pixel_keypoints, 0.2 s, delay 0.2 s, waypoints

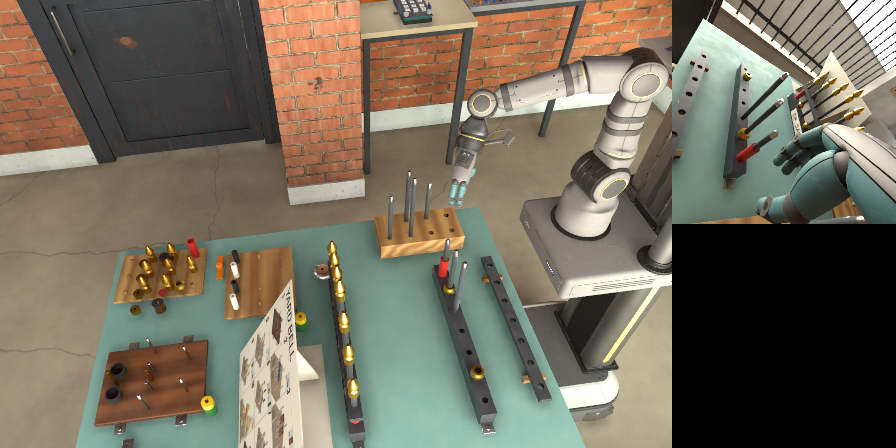R 294 -66 1207, 5 68 73, -51 65 -57, 34, tips 12 16 105, 20 62 105, 6 63 105. Base. Camera 1070, -5 -68 -73

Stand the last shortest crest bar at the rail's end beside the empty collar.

R609378539608428534600444539t500500500i500500500 B500500500
